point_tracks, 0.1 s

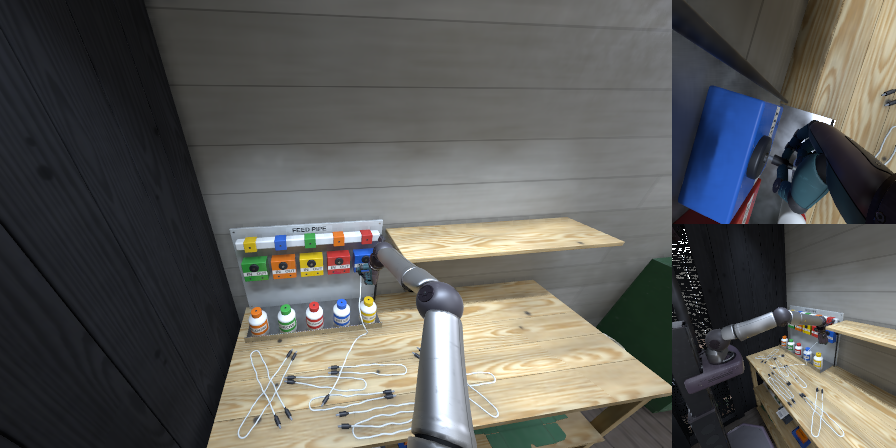R 106 235 1036, -73 33 60, 64 64 43, 1, tips 18 34 106, 18 56 109, 7 45 63, -10 42 56, -22 41 51. Base. Camera 929, 0 -88 -47
0: (380.0, 268.5, 0.964)
1: (356.5, 272.6, 1.031)
2: (359.2, 275.1, 1.041)
3: (0.018, 0.034, 0.106)
4: (0.018, 0.056, 0.109)
5: (0.007, 0.045, 0.063)
6: (-0.010, 0.042, 0.056)
7: (-0.022, 0.041, 0.051)
base: (0.000, 0.000, 0.000)

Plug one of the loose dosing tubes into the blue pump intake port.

0: (380.2, 267.2, 0.966)
1: (357.0, 271.5, 1.034)
2: (359.5, 273.9, 1.042)
3: (0.021, 0.054, 0.094)
4: (0.023, 0.035, 0.092)
7: (-0.021, 0.041, 0.051)
